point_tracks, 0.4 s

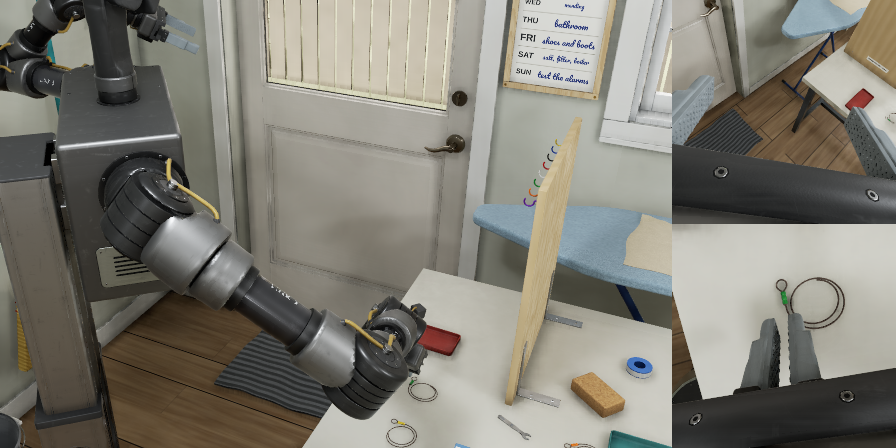R 145 303 1520, 26 52 81, 86 25 -44, 9. L -332 -425 1670, 84 33 44, 22 54 -81, 110. Base. Camera 1079, 0 -87 -49
0: (392.9, 345.8, 1.422)
1: (397.8, 365.4, 1.526)
2: (410.5, 370.2, 1.513)
10: (140.6, 14.3, 1.617)
11: (192.0, 47.8, 1.617)
12: (188.8, 28.8, 1.722)
base: (0.000, 0.000, 0.000)

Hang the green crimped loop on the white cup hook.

0: (399.5, 352.9, 1.464)
1: (403.5, 371.5, 1.568)
2: (416.0, 376.1, 1.555)
10: (140.6, 14.3, 1.617)
11: (192.0, 47.8, 1.617)
12: (188.9, 28.8, 1.722)
